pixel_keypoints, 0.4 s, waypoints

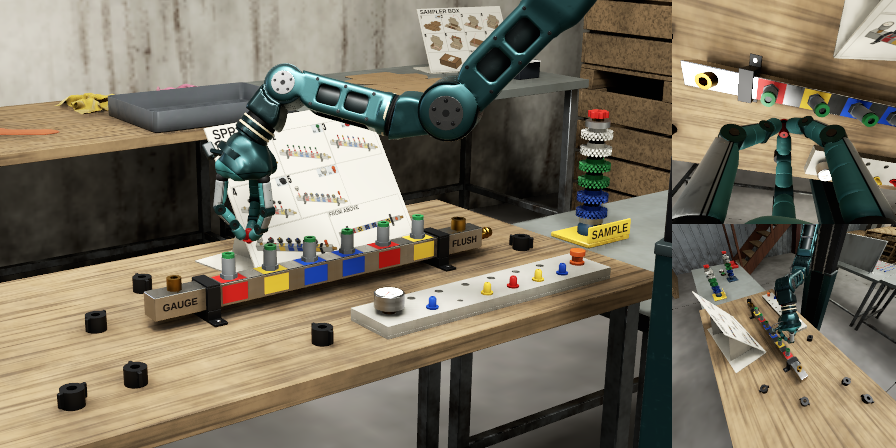R -143 10 1747, 1 96 28, 96 -9 28, 8, tips 0 -12 152, 10 6 152, -11 7 152. Base. Camera 647, 0 -96 -28

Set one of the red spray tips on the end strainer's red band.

R390399501386506502397505500t500506497i491494495m508495496 B500500500
